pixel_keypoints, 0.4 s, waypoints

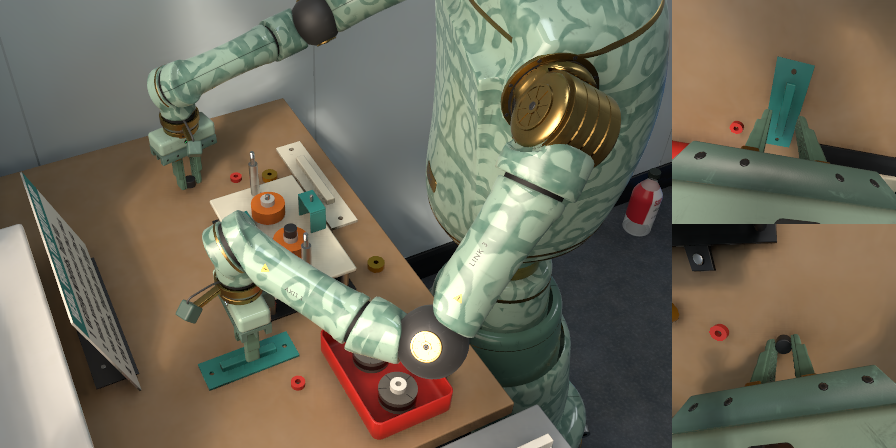R -275 -84 1588, 0 72 69, -79 42 -44, 21. L -134 179 1277, 0 72 69, -43 -62 65, 34. Base. Camera 1059, 0 -72 -69

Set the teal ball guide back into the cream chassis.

R338285453352366453342372459 L404596500404657500417695500 B500500500
